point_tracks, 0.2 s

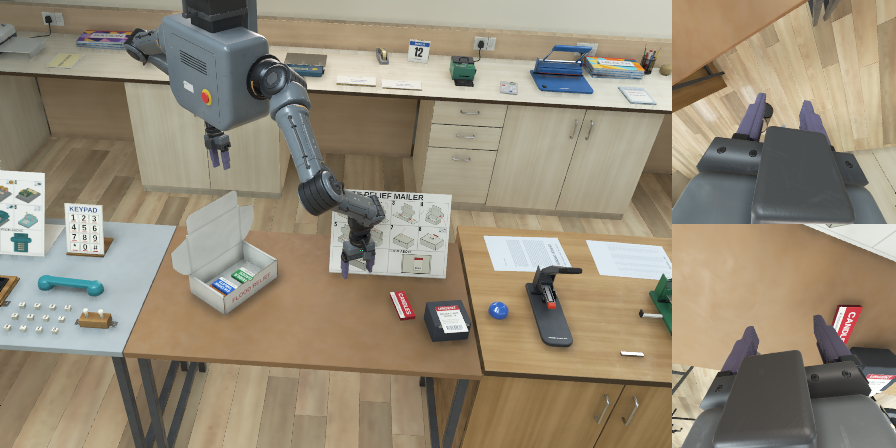R 70 154 2010, -4 80 60, 91 -22 35, 80. L -448 -231 2368, 9 90 44, -79 -20 58, 50. Base. Camera 1442, 4 -80 -59
0: (358.3, 241.2, 1.938)
1: (342.3, 273.3, 1.992)
2: (369.4, 266.0, 2.027)
10: (215.1, 134.3, 2.316)
11: (214.4, 162.5, 2.388)
12: (226.5, 165.1, 2.348)
base: (0.000, 0.000, 0.000)

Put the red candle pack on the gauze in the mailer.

0: (375.6, 245.2, 1.933)
1: (358.5, 276.5, 1.990)
2: (386.3, 270.5, 2.020)
10: (215.1, 134.3, 2.316)
11: (214.4, 162.5, 2.388)
12: (226.6, 165.1, 2.347)
